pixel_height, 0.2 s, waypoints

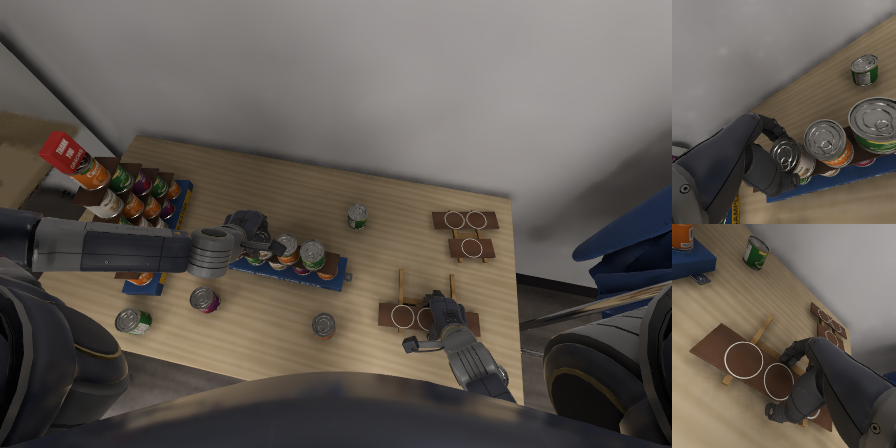R 238 787 129, 0 100 0, 11 0 99, 68, tips 15 5 124, 23 88 125, 6 89 125, -10 40 66, -22 39 60. L -186 665 292, 0 100 0, -4 0 -100, 49, tips 15 -14 124, 23 -79 125, 6 -78 125, -10 -42 56, -22 -41 51. Base. Head 0 63. Camera 811, 0 89 45, 100 0 0

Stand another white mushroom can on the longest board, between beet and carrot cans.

R429318022t500500500i500500500m500500500r500501500l500500500 L258240145500500500485t503465491i498520496m500517495r500500500l500500500 B500500500
